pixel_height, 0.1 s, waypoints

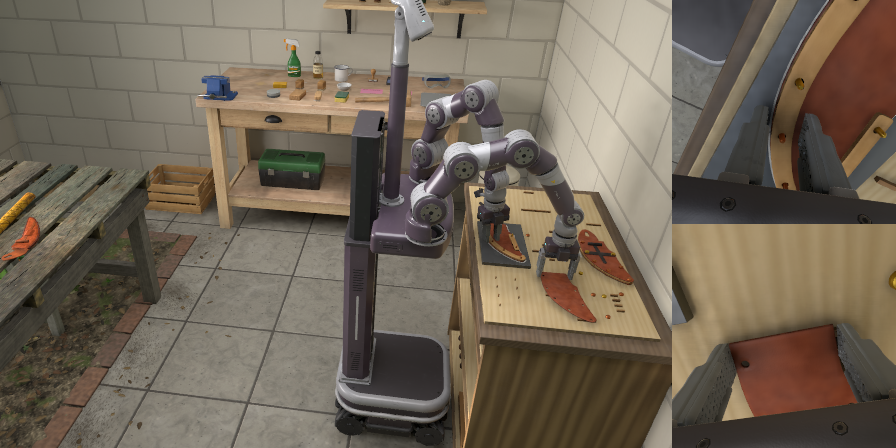R 702 1065 1422, 1 100 1, 99 -1 -15, 85. L 543 1052 1609, 8 100 1, 97 -8 21, 28. Base. Camera 1097, 0 53 85, 100 -1 0

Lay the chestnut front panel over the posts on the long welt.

R554272032500501500460 L491234051500500500500 B500500500
